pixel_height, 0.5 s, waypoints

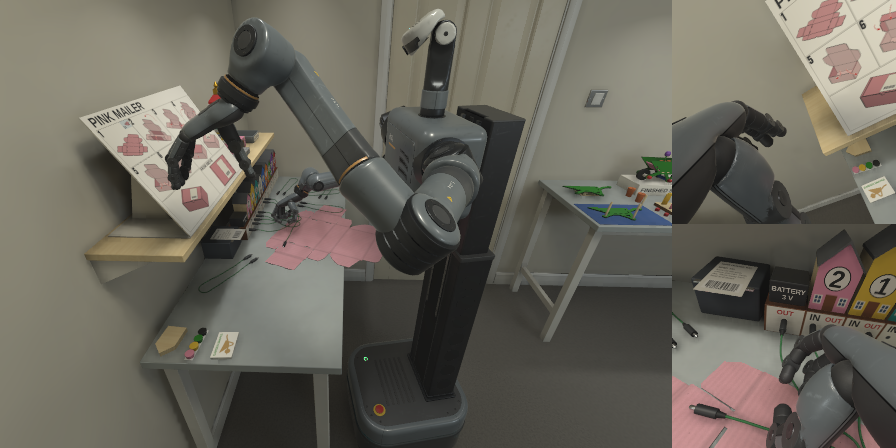R -213 689 1166, -3 88 -47, -97 9 24, 11, tips 17 27 107, 26 65 109, 6 44 75, -13 40 67. L -216 221 550, 0 100 0, 99 0 16, 96, tips 17 13 122, 29 -106 123, 6 -107 125, -18 -107 121. Base. Camera 743, 0 51 86, 100 0 0

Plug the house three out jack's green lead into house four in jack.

R286231042499474502499t500500500i500500500m500500500r500500500 L215173523 B500500500
